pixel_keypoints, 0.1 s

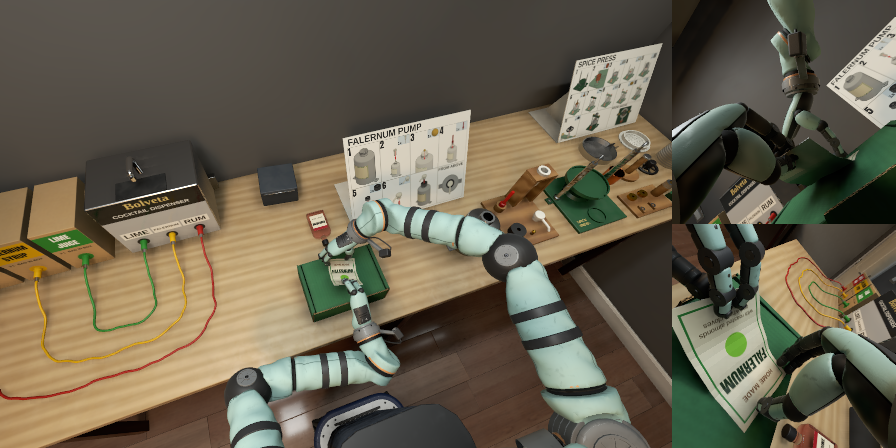R 4 99 892, -5 51 86, -97 19 -16, 40, tips 13 13 104, 18 66 105, 4 66 105. L 34 153 825, -33 -44 83, 18 84 52, 0, tips 8 -36 102, 17 -40 103, 2 -45 104. Base. Camera 1797, 5 -51 -86

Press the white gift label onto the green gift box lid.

R503525509512550509489558507t500500500i500500500m500500500 L532634501t514475485i499517490m502513492 B500500500
